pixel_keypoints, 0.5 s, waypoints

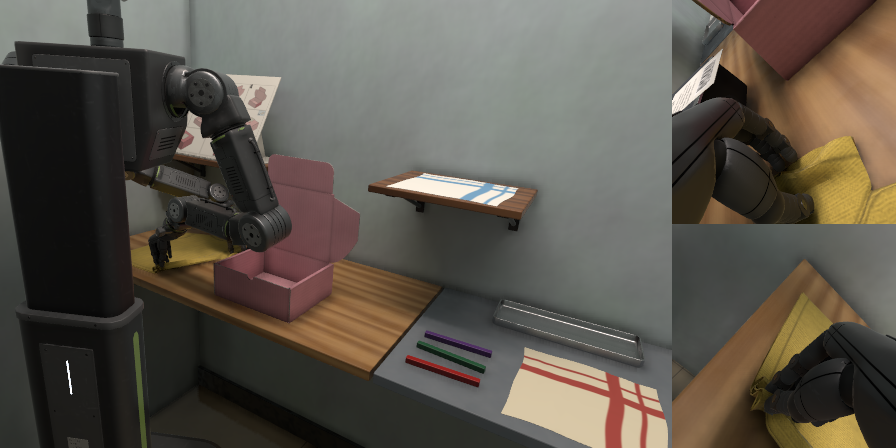R -503 111 1223, -7 95 29, -87 -20 46, 0, tips 13 34 105, 18 44 106, 3 41 106, -11 38 102, -23 40 92. L -312 98 1371, -2 96 27, -88 -15 44, 28, tips 13 -15 105, 18 -56 106, 4 -56 105, -11 -58 102, -23 -61 92. Base. Camera 528, 7 -95 -29

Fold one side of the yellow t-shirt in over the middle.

R323497500t507544469i497474485m502486492r500500500l500500500 L400491502398544499404546505t500491500i500512500m500510500r500512500l500510500 B500500500
